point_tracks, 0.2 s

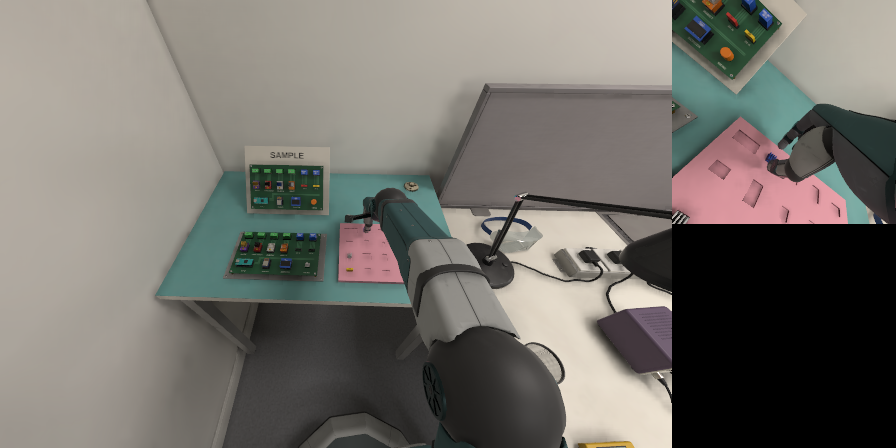R 96 2 740, -5 63 77, 4 -77 64, 11, tips 15 28 125, 15 65 126, 6 44 74. Base. Head 83 49. Camera 605, 0 -65 -76
0: (371.9, 196.2, 0.648)
1: (365.5, 227.4, 0.730)
2: (365.0, 219.8, 0.750)
3: (0.015, 0.028, 0.125)
4: (0.015, 0.065, 0.126)
5: (0.006, 0.044, 0.074)
base: (0.000, 0.000, 0.000)
head: (1.456, 0.861)

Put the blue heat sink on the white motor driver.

0: (372.1, 196.7, 0.649)
1: (365.7, 227.6, 0.732)
2: (365.2, 220.0, 0.752)
head: (1.458, 0.862)
